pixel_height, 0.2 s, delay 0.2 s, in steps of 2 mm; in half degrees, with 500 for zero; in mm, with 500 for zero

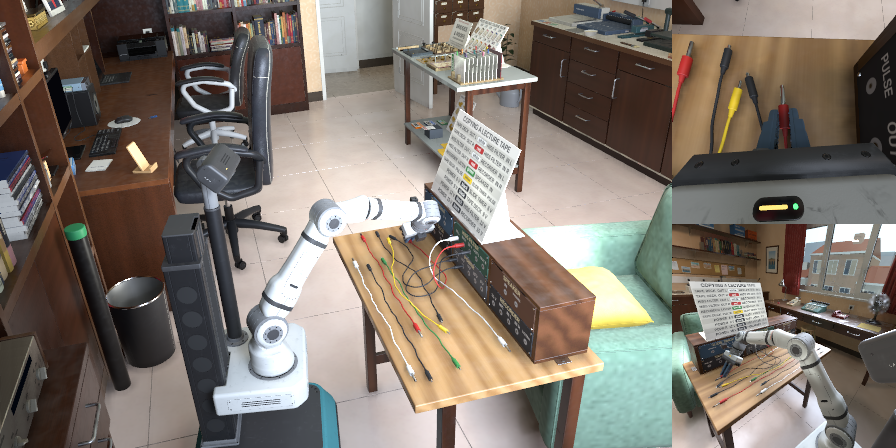R 197 1096 1929, -24 77 60, 93 -1 38, 13. Camera 1862, -3 47 88, 100 7 0

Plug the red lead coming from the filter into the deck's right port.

R407234392500501500488
